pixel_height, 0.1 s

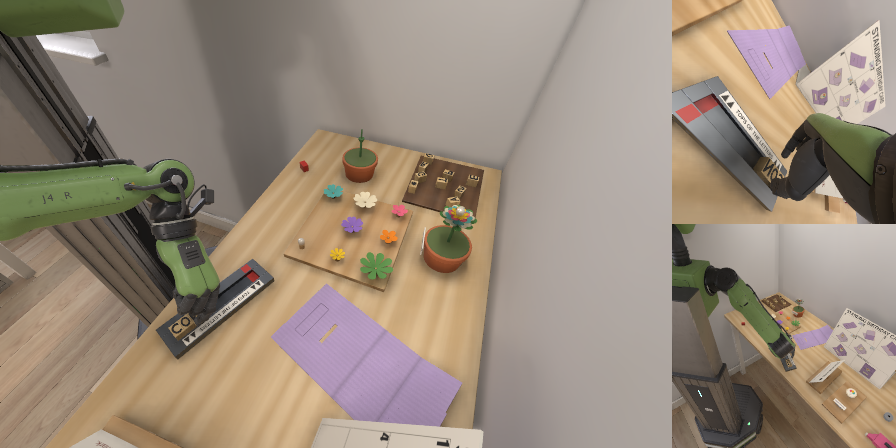R -258 508 265, -40 88 -27, 73 12 -67, 20, tips 15 23 124, 15 73 126, 6 44 66, -10 42 58. Base. Camera 565, 0 74 67, 100 1 0

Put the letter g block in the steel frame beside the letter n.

R184300081500500500499t500500500i500498500m500500506r500500504 B500500500
